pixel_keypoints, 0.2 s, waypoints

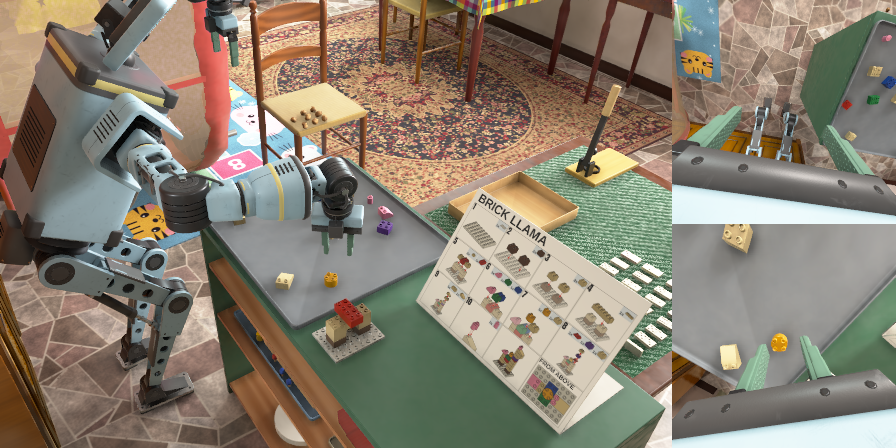R 5 57 1439, 1 72 69, 99 7 -9, 43. L -314 -483 1771, 0 78 62, 54 52 -66, 110. Base. Camera 1036, 0 -78 -62

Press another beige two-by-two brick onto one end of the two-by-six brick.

R498466526487518529512525523 L385184500 B500500500
